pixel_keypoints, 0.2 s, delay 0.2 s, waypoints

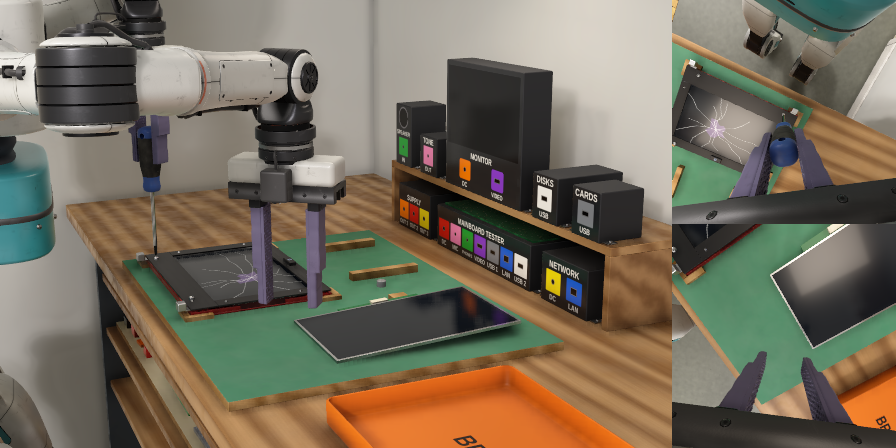R -54 83 1227, 2 97 26, 95 6 -30, 50. L -286 -107 1588, 1 97 25, -83 -13 54, 31. Base. Camera 489, -2 -97 -25

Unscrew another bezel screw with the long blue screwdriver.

R451458500 L310278500316392497314396502 B500500499
